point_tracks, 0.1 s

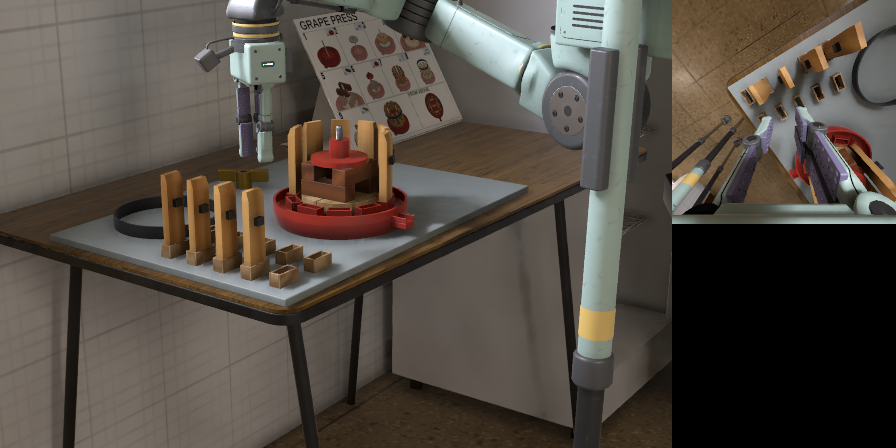R -106 -109 1561, 1 95 31, -40 -28 87, 28. Camera 554, -1 -95 -30
0: (256.2, 58.8, 1.524)
1: (265.2, 148.4, 1.540)
2: (253.3, 141.0, 1.582)

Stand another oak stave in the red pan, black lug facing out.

0: (250.6, 71.2, 1.496)
1: (265.4, 161.4, 1.515)
2: (242.6, 155.6, 1.548)
